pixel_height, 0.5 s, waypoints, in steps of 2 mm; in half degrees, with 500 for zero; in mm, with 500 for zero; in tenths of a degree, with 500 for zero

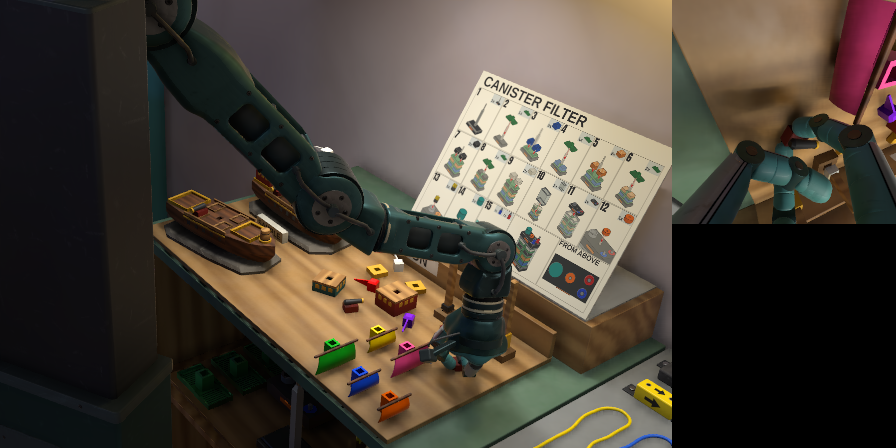R 256 881 1172, -2 91 42, -5 -42 91, 27, tips 0 30 106, 16 9 151, -15 9 151. Base. Camera 1705, 3 48 88, 100 -6 0

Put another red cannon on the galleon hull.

R460348427501500500485t500500500i495498498m505498498 B500500500
